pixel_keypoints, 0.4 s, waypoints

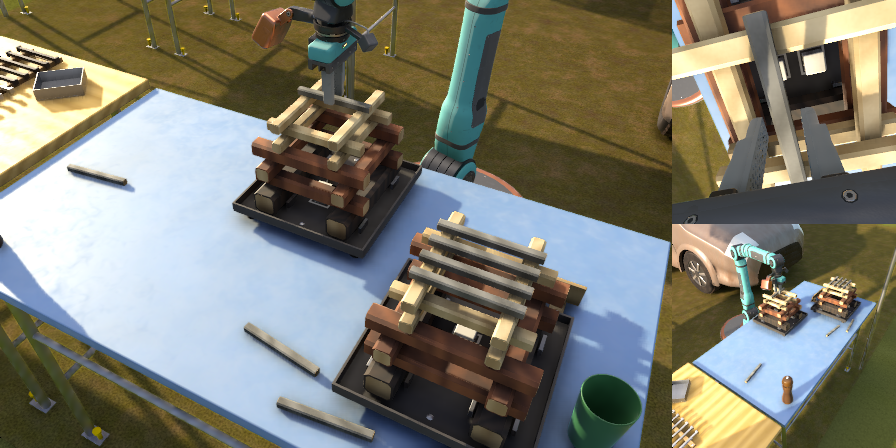R -4 -259 1147, 1 74 68, -47 60 -65, 29. Base. Camera 849, -1 -73 -68

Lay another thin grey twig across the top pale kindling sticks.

R490197431498281437485298436 B500500500
